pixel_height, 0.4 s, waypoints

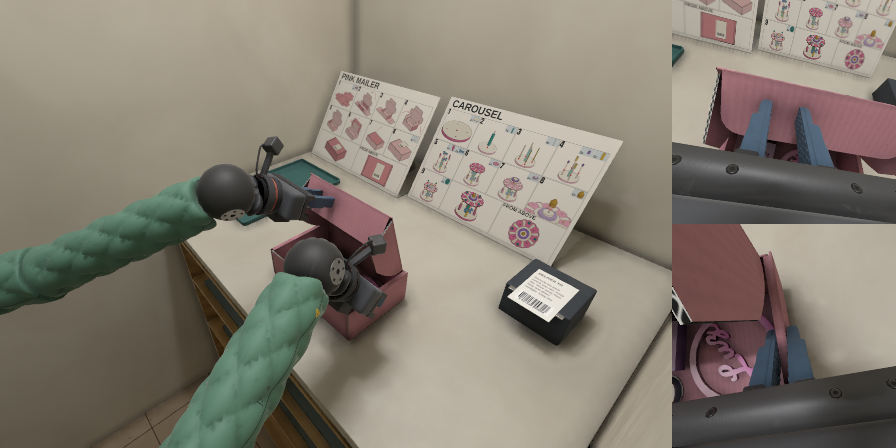R 59 524 487, 48 77 42, 66 0 -75, 9. L -38 386 623, 68 44 59, 65 0 -76, 26. Base. Camera 589, -2 58 81, 100 3 0

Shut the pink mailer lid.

R374297064500500500492 L331196196500500500500 B500500500
